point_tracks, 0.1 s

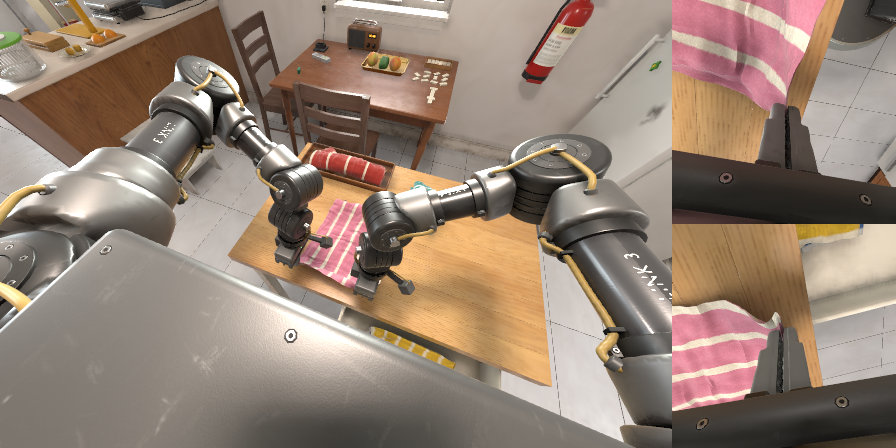R 79 176 611, -4 61 79, -37 73 -58, 2. L -118 107 653, -10 58 81, -36 73 -58, 2. Base. Camera 1521, 0 -54 -84
0: (371.1, 267.9, 0.516)
1: (365.0, 284.0, 0.618)
2: (362.6, 291.3, 0.605)
10: (292.2, 237.9, 0.556)
11: (292.6, 262.9, 0.646)
12: (296.1, 256.7, 0.659)
base: (0.000, 0.000, 0.000)

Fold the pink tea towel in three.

0: (376.2, 254.8, 0.519)
1: (368.6, 274.6, 0.618)
2: (366.4, 281.2, 0.605)
10: (297.4, 225.6, 0.560)
11: (296.6, 253.0, 0.648)
12: (299.8, 247.7, 0.660)
